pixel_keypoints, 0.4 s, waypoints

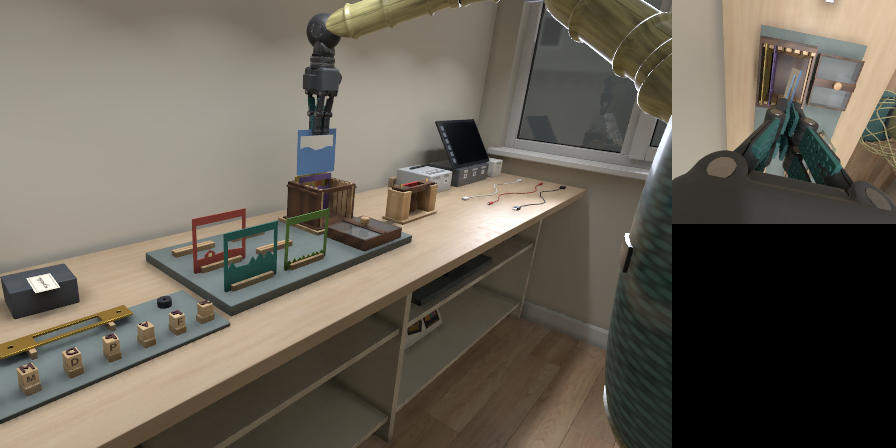R -44 -256 1164, -7 95 32, 65 28 -70, 1. Camera 424, 7 -95 -32

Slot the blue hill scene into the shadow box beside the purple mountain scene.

R489293533485361529489362535
